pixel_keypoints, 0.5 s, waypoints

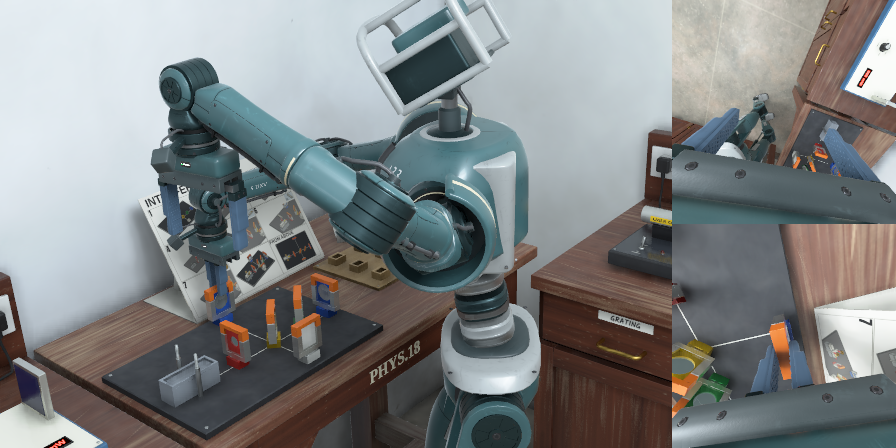R -252 136 2005, 6 92 38, -73 -22 64, 15. L -179 12 1296, 6 93 37, -82 -17 54, 110. Base. Camera 1824, -7 -92 -38

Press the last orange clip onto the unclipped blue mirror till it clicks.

R375519501385597503379593498 L360388501336499501406524501 B500500500
